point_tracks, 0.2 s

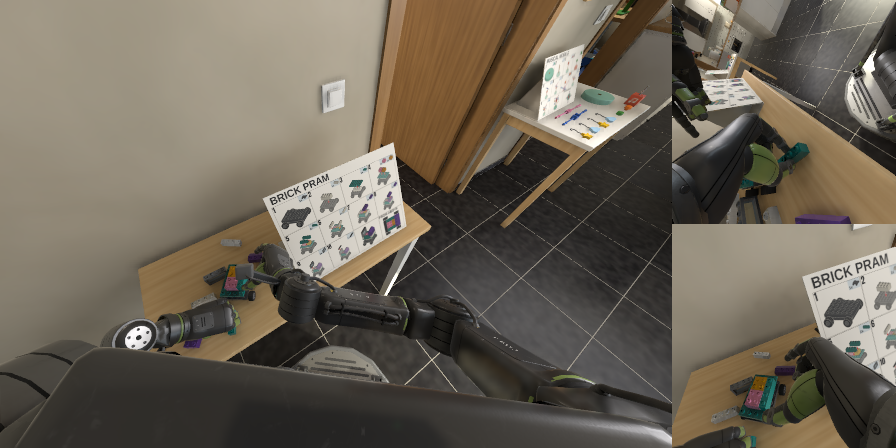R -208 109 560, -74 35 58, 9 -80 59, 57, tips 15 -2 124, 15 96 126, 6 44 74, -10 40 66, -21 39 59. L -284 262 601, -9 32 94, -96 23 -17, 2, tips 15 -35 124, 17 -59 126, 7 -44 64, -10 -41 57, -22 -41 52. Base. Camera 1425, 0 -59 -81
0: (280.4, 253.6, 0.490)
1: (246.9, 281.3, 0.537)
2: (256.4, 253.2, 0.582)
3: (0.015, -0.002, 0.124)
4: (0.015, 0.096, 0.126)
5: (0.006, 0.044, 0.074)
6: (-0.010, 0.040, 0.066)
7: (-0.021, 0.039, 0.059)
10: (209.4, 325.3, 0.488)
11: (224.9, 321.8, 0.599)
12: (233.4, 319.3, 0.603)
13: (0.015, -0.035, 0.124)
14: (0.017, -0.059, 0.126)
15: (0.007, -0.044, 0.064)
16: (-0.010, -0.041, 0.057)
17: (-0.022, -0.041, 0.052)
base: (0.000, 0.000, 0.000)

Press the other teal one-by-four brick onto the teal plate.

0: (280.4, 253.6, 0.490)
1: (246.9, 281.3, 0.537)
2: (256.4, 253.1, 0.583)
3: (0.016, -0.002, 0.124)
5: (0.006, 0.043, 0.073)
10: (209.5, 325.6, 0.488)
11: (225.4, 322.0, 0.600)
12: (233.1, 319.7, 0.603)
13: (0.017, -0.052, 0.118)
14: (0.019, -0.042, 0.119)
15: (0.007, -0.046, 0.063)
16: (-0.010, -0.043, 0.056)
17: (-0.022, -0.042, 0.051)
